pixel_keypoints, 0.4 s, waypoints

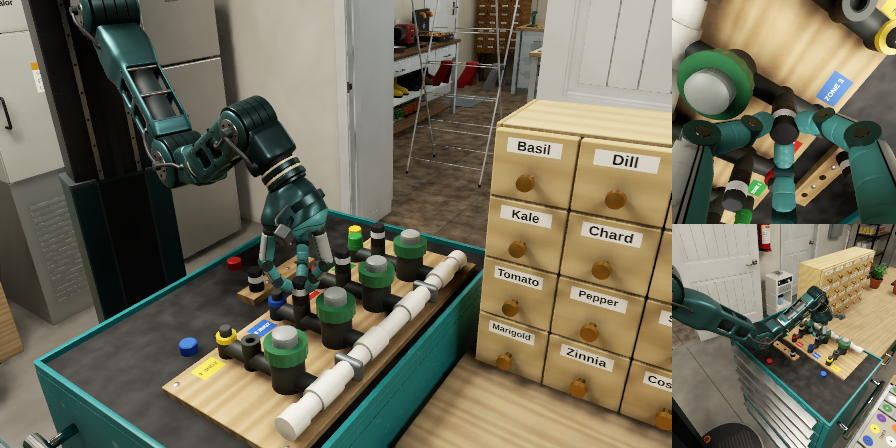R -54 84 817, 4 90 43, -82 -21 53, 19, tips 0 -18 152, 17 10 152, -13 8 151. Base. Camera 504, -4 -90 -42

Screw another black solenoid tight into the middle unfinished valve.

R457473496474588495452576499t500498500i502501500m498501500 B500500500
